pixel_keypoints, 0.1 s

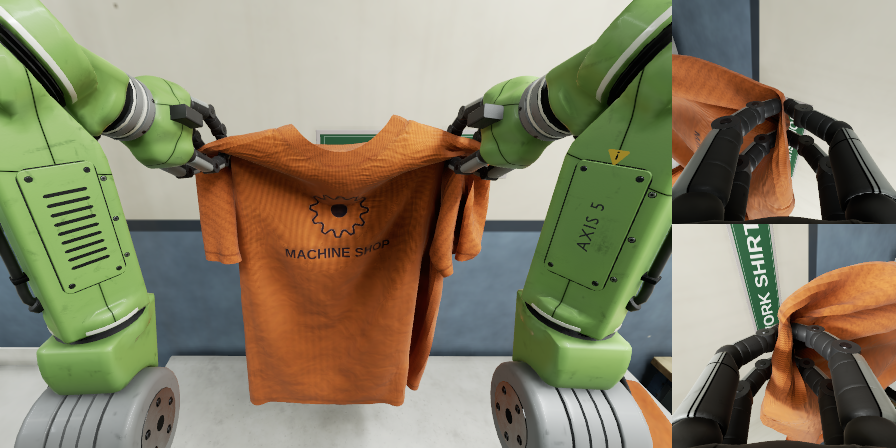R 182 -107 445, -12 0 99, -8 100 -1, 0, tips 18 -4 147, 18 11 147, -18 5 146, -18 -5 147. L -180 -108 445, 12 0 99, -8 -100 1, 0, tips 19 5 148, 18 -10 148, -18 -6 148, -18 5 146. Base. Head 0 26. Camera 862, 0 -90 -44

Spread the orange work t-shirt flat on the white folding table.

R685346501t500533477i500453466m500457465r500545463 L315346502t500464474i500549461m500546461r500456465 B500500500 E500500
